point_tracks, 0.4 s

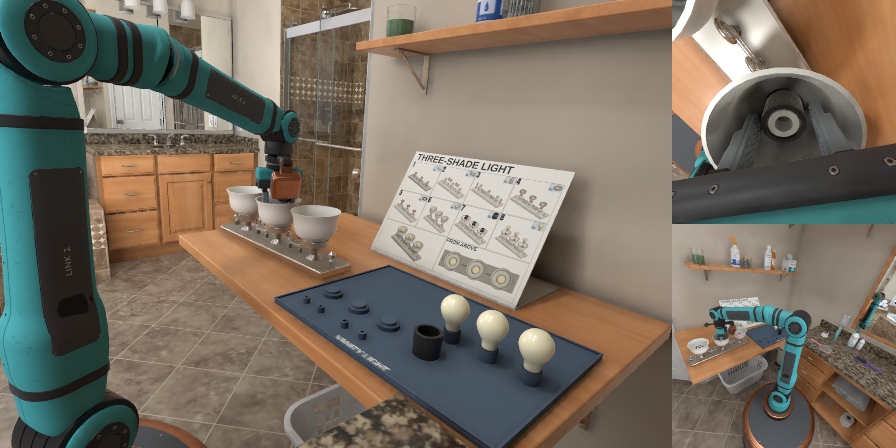R -150 -25 1060, -5 96 26, 94 -4 34, 53. Base. Camera 1156, 5 -96 -26
0: (277.9, 167.5, 1.029)
1: (263.4, 214.0, 1.048)
2: (291.0, 213.0, 1.072)
base: (0.000, 0.000, 0.000)

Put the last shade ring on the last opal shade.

0: (278.3, 142.0, 1.011)
1: (263.5, 189.8, 1.030)
2: (291.6, 189.3, 1.054)
